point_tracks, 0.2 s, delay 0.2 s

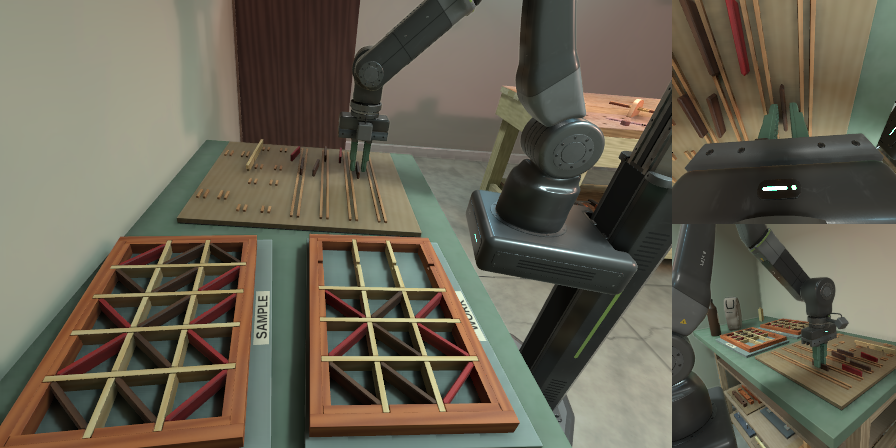R 54 -142 868, -9 84 53, 100 7 6, 16. Camera 368, 8 -84 -53
0: (363.6, 115.0, 0.804)
1: (349.9, 164.0, 0.867)
2: (364.5, 165.1, 0.869)

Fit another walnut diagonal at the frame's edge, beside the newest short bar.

0: (363.6, 114.7, 0.804)
1: (353.1, 163.9, 0.867)
2: (361.3, 164.6, 0.868)
